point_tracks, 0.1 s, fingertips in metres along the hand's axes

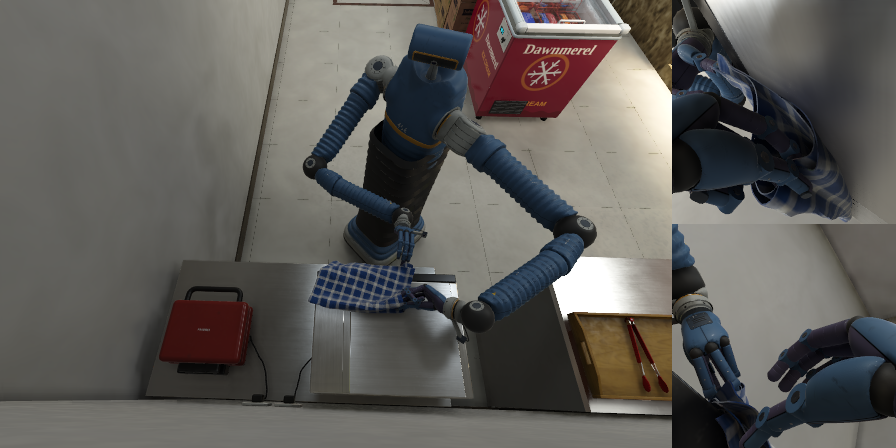R 242 131 1136, -20 90 -39, -2 -40 -92, 50, tips 15 9 144, 23 74 142, 6 74 142, -11 75 138. L 203 264 1022, -93 26 25, -4 59 -80, 0, tips 15 -38 144, 23 -51 142, 1 -43 141, -10 -35 58. Camera 2267, 0 -48 -88
0: (407.1, 229.1, 1.182)
1: (401.5, 262.6, 1.168)
2: (405.0, 256.8, 1.103)
3 thumb: (0.015, 0.009, 0.144)
4 index: (0.023, 0.074, 0.142)
5 middle: (0.006, 0.074, 0.142)
6 ring: (-0.011, 0.075, 0.138)
10: (436.4, 297.9, 0.993)
11: (398.8, 308.1, 1.014)
12: (398.1, 303.1, 1.030)
13 thumb: (0.015, -0.038, 0.144)
14 index: (0.023, -0.051, 0.142)
15 middle: (0.001, -0.043, 0.141)
16 ring: (-0.010, -0.035, 0.058)

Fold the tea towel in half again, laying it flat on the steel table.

0: (407.4, 228.8, 1.180)
1: (401.8, 262.3, 1.165)
2: (405.4, 256.5, 1.101)
5 middle: (0.006, 0.074, 0.143)
6 ring: (-0.010, 0.075, 0.137)
13 thumb: (0.017, -0.068, 0.137)
14 index: (0.020, -0.036, 0.135)
15 middle: (0.005, -0.031, 0.133)
